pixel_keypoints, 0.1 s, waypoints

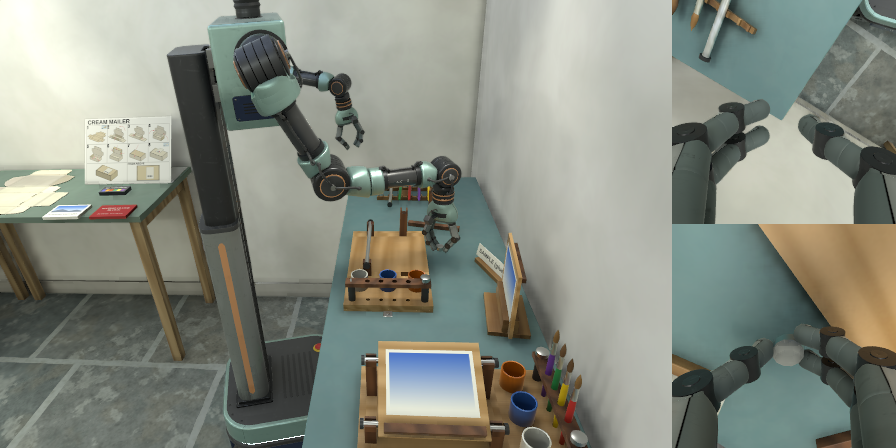R 308 64 1320, 6 88 48, -75 -27 60, 16, tips 0 -16 145, 12 16 146, -12 18 147. L 62 -314 1766, 20 83 52, -91 35 -21, 22, tips 0 20 146, 12 -19 147, -12 -19 146. Base. Camera 767, -6 -88 -48

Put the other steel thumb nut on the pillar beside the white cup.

R600470483601527487594523480t500510496i500494498m500491497 L509336500511381501518378499t500500500i500500500m500500500 B500501500
